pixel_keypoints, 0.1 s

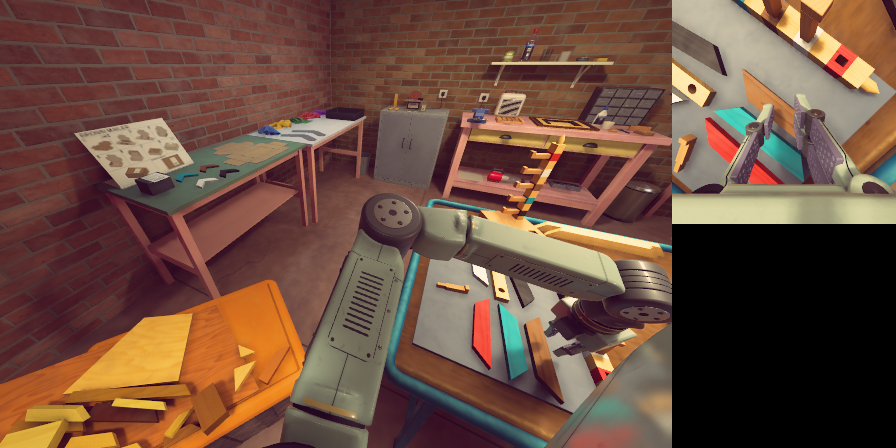R 498 258 498, 27 66 71, 21 67 -71, 25. Base. Head -29 36. Camera 577, 0 -81 -58

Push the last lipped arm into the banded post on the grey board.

R720607593688632568702659569 B500500500 E500500
